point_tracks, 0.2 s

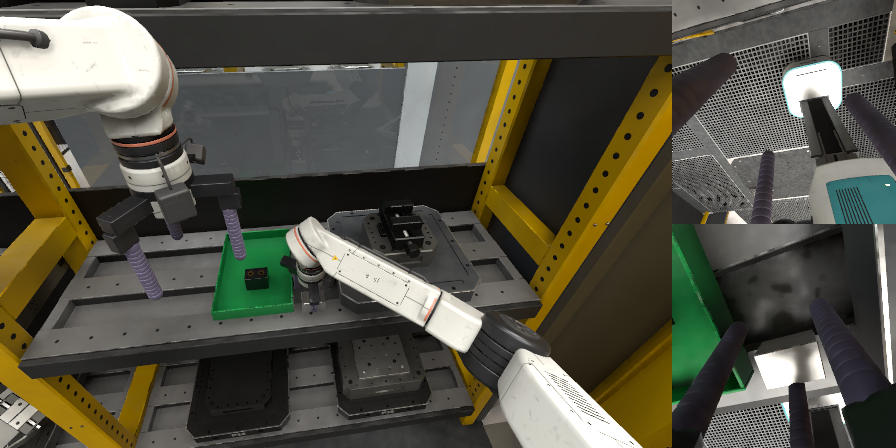R -62 181 859, -4 59 81, 79 -47 38, 71. L -203 47 458, 0 78 63, 99 -8 11, 116. Camera 704, 1 -78 -63
0: (310.8, 270.0, 0.763)
1: (297.2, 301.2, 0.842)
2: (325.5, 282.2, 0.877)
10: (162.6, 183.1, 0.383)
11: (240.1, 251.9, 0.465)
12: (139.3, 260.9, 0.450)

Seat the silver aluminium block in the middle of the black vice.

0: (310.9, 269.0, 0.760)
1: (298.6, 299.4, 0.842)
2: (324.1, 282.4, 0.873)
10: (162.7, 183.1, 0.382)
11: (240.0, 251.9, 0.465)
12: (139.2, 260.9, 0.450)
